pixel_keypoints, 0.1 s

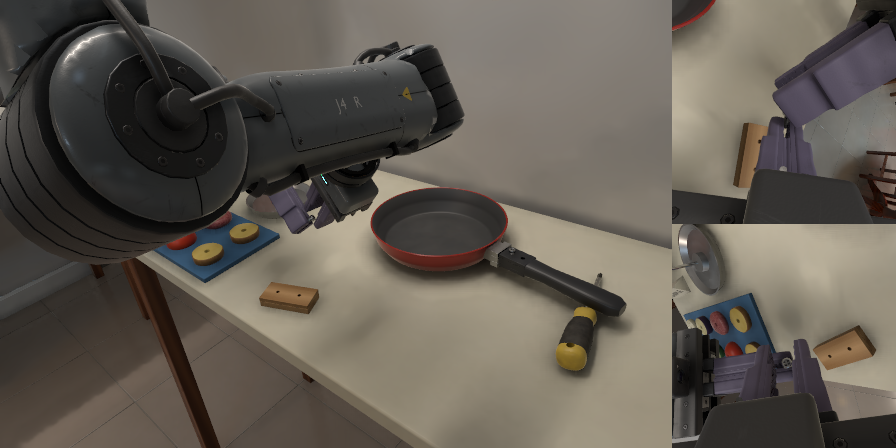R -23 -18 705, -27 42 87, 51 83 -24, 18. L -53 -3 722, 50 83 -25, -40 -3 -92, 3. Base. Camera 475, -12 -85 -51

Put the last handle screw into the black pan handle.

R507413500 L427397508460495508471493510 B500500500
